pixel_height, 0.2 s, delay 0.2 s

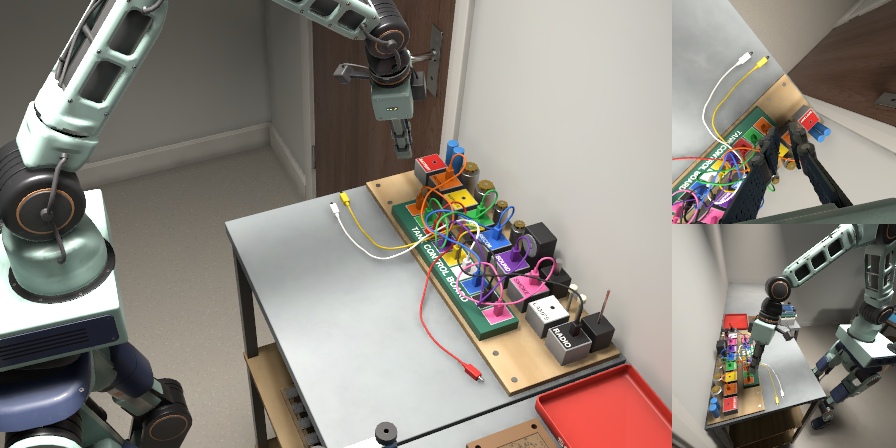R 118 844 1143, 18 94 27, 6 -29 96, 17. Base. Camera 1009, 0 67 74, 100 0 0

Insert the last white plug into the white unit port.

R384148166512520526500
